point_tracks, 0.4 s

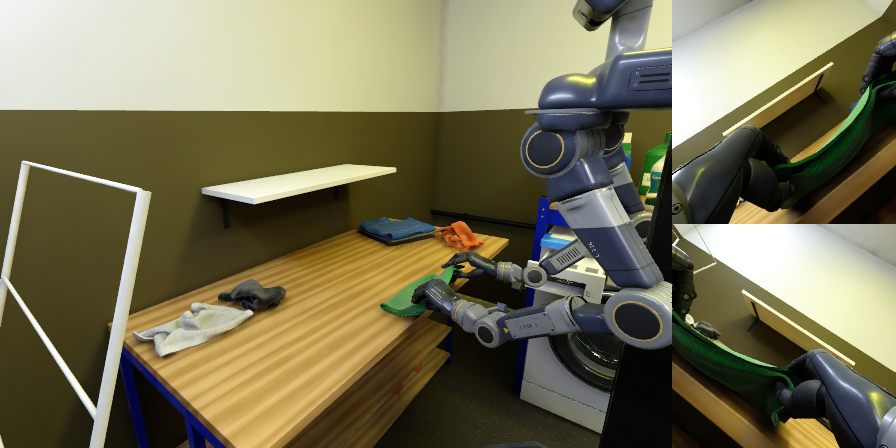R 388 168 1180, -73 47 50, -54 -84 1, 0, tips 25 55 118, 21 85 129, 6 53 128, -13 70 122, -28 71 110. L 248 214 1017, -43 38 82, 34 91 -24, 5, tips 16 -27 124, 21 -47 124, 4 -46 125, -12 -47 122, -27 -49 109. Base. Camera 1354, -3 -96 -28
0: (485.6, 258.1, 1.120)
1: (453.4, 276.0, 1.180)
2: (450.1, 270.9, 1.180)
3: (0.025, 0.055, 0.118)
4: (0.021, 0.085, 0.129)
5: (0.006, 0.053, 0.128)
6: (-0.013, 0.070, 0.122)
7: (-0.028, 0.071, 0.110)
10: (450.9, 288.0, 0.918)
11: (423.2, 301.7, 1.014)
12: (419.8, 293.4, 1.020)
13: (0.016, -0.027, 0.124)
14: (0.021, -0.047, 0.124)
15: (0.004, -0.046, 0.125)
16: (-0.012, -0.047, 0.122)
17: (-0.027, -0.049, 0.109)
base: (0.000, 0.000, 0.000)

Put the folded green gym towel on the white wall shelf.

0: (485.0, 256.0, 1.120)
1: (453.0, 274.2, 1.179)
2: (449.7, 269.2, 1.180)
3: (0.019, 0.064, 0.112)
4: (0.021, 0.084, 0.129)
5: (0.005, 0.038, 0.120)
10: (449.9, 285.7, 0.919)
11: (422.3, 299.2, 1.014)
12: (419.5, 292.5, 1.019)
13: (0.016, -0.040, 0.121)
14: (0.020, -0.040, 0.121)
15: (0.005, -0.043, 0.124)
